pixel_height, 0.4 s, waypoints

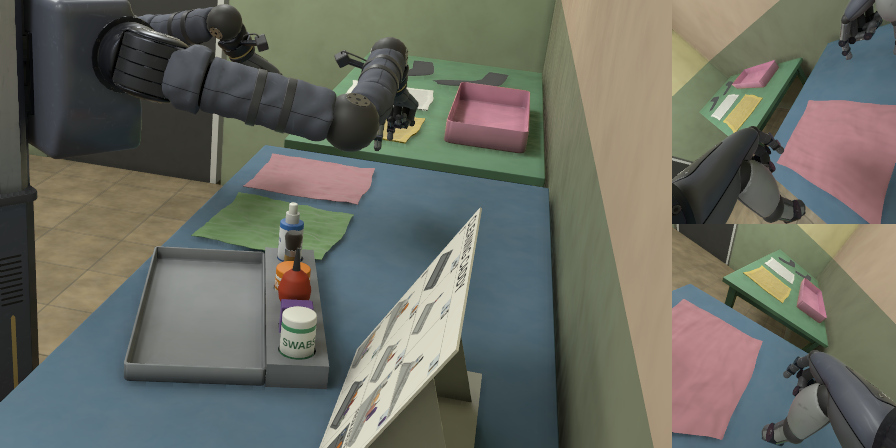R 153 532 1831, -2 100 0, 36 1 93, 49, tips 15 3 125, 16 89 126, 6 44 74, -10 40 66, -21 39 59. L -111 523 1937, 2 100 -2, -73 0 -69, 48, tips 15 -3 124, 15 -90 126, 7 -44 74, -10 -40 66, -22 -39 60. Base. Camera 669, 3 37 93, 100 -9 0

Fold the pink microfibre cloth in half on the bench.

R364151080502481502499t500501499i500501500m500500501r500500501l500500501 L267124111499445498499t500500500i500499500m500501499r500500500l500500500 B500500500
